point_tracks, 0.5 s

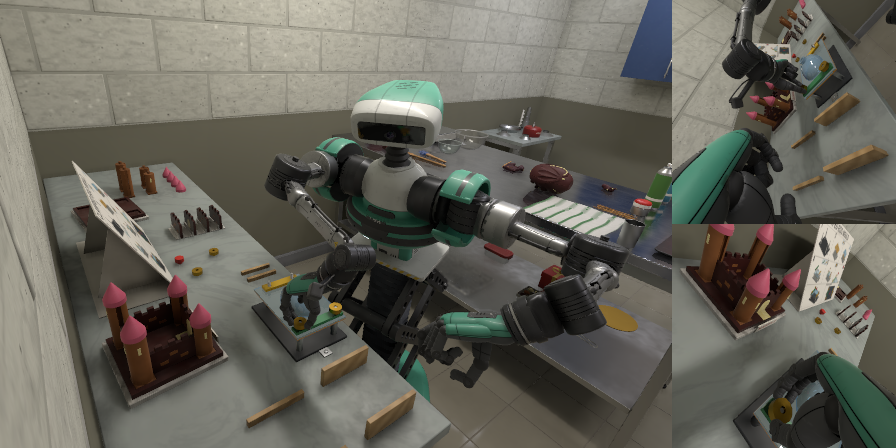R -77 210 835, -8 89 45, -85 -29 43, 22, tips 13 29 124, 24 64 125, 6 68 126, -11 43 56, -22 42 51. L 162 234 610, -41 89 19, 79 45 -41, 16, tips 17 -26 107, 17 -69 108, 6 -44 74, -10 -40 66, -21 -39 60. Base. Camera 658, 7 -89 -45
0: (301.3, 274.2, 0.781)
1: (307.2, 324.3, 0.826)
2: (291.4, 316.6, 0.844)
3: (0.013, 0.029, 0.124)
4: (0.024, 0.064, 0.125)
5: (0.006, 0.068, 0.126)
6: (-0.011, 0.043, 0.056)
7: (-0.022, 0.042, 0.051)
10: (474.4, 306.9, 0.587)
11: (448.3, 378.6, 0.603)
12: (428.0, 364.9, 0.618)
13: (0.017, -0.026, 0.107)
14: (0.017, -0.069, 0.108)
15: (0.006, -0.044, 0.074)
16: (-0.010, -0.040, 0.066)
17: (-0.021, -0.039, 0.060)
base: (0.000, 0.000, 0.000)

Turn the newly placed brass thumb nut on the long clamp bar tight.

0: (301.8, 273.9, 0.781)
1: (304.0, 323.1, 0.828)
2: (295.2, 317.0, 0.843)
3: (0.015, 0.042, 0.120)
4: (0.023, 0.060, 0.124)
5: (0.006, 0.061, 0.123)
6: (-0.011, 0.044, 0.055)
10: (475.0, 306.9, 0.588)
11: (448.9, 378.6, 0.603)
12: (428.6, 364.9, 0.618)
13: (0.017, -0.025, 0.107)
17: (-0.021, -0.039, 0.059)
